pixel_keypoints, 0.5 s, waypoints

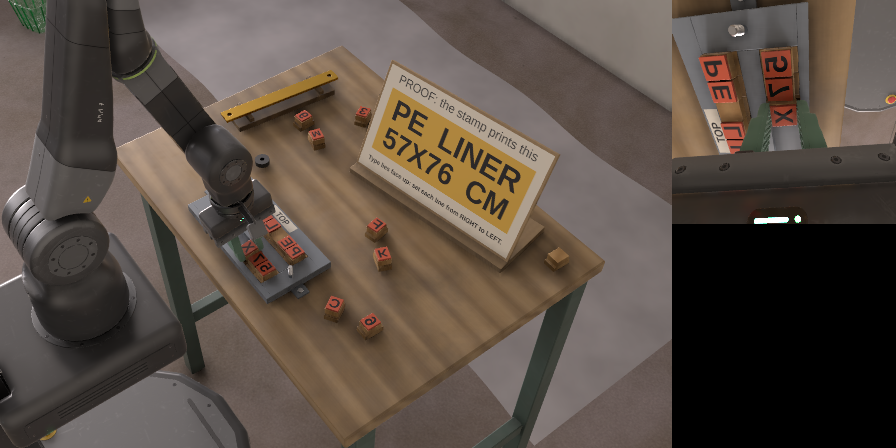R -147 40 1395, 10 60 79, -80 52 -30, 26. Base. Camera 1114, 0 -66 -75

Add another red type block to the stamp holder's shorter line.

R407465509422530505406543505 B500500500
